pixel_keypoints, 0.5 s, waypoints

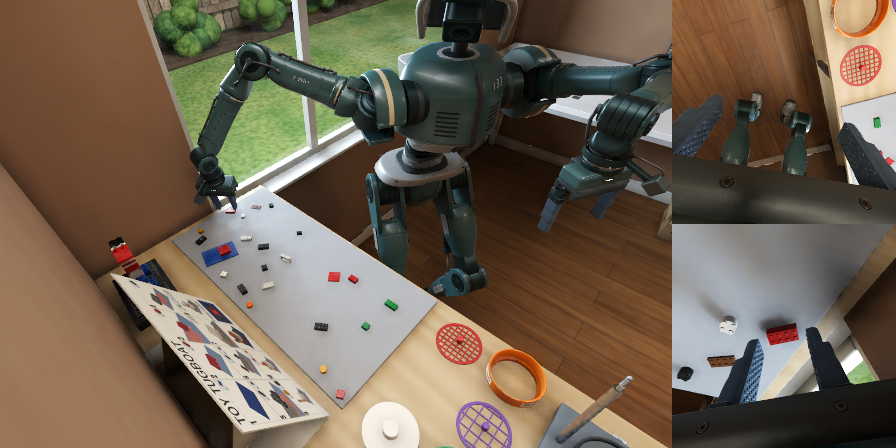R -356 -61 1186, 5 57 82, -100 -1 7, 42. L 452 -11 698, 4 73 68, -96 22 -18, 110. Base. Camera 797, -4 -73 -68

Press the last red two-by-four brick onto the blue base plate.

R380441512402477511383477511 L761412500 B500500500
